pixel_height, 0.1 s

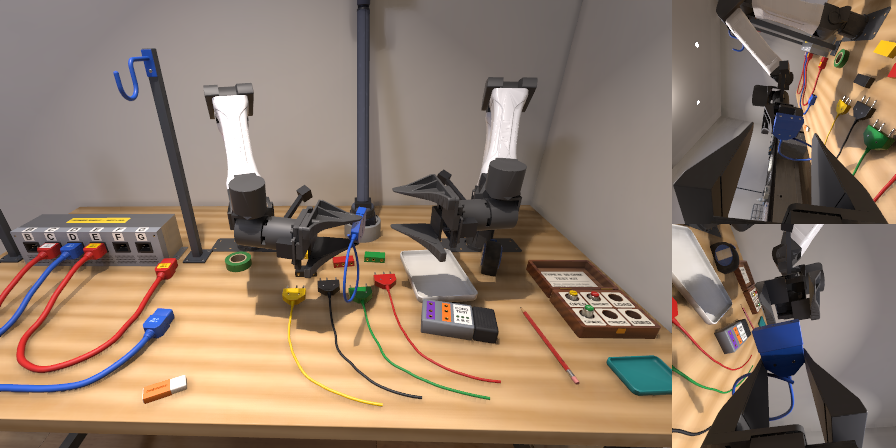R 26 295 547, 98 6 -19, 5 -100 -5, 47. L 111 279 599, -100 2 -7, 2 100 6, 75. Camera 477, -1 46 89, 100 2 0

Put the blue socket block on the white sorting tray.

R353226187498500498490 L397205203498500502500
